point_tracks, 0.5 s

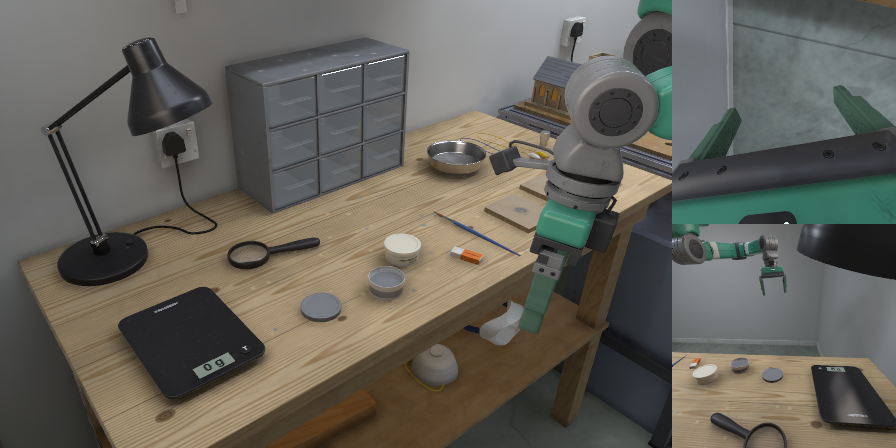R 233 78 663, -11 87 49, 48 -38 79, 110. Camera 664, -1 -86 -52
0: (574.4, 197.3, 0.604)
1: (529.4, 321.8, 0.612)
2: (552.9, 266.4, 0.714)

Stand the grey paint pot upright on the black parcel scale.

0: (551.2, 192.8, 0.639)
1: (512.2, 307.6, 0.652)
2: (528.1, 260.4, 0.744)
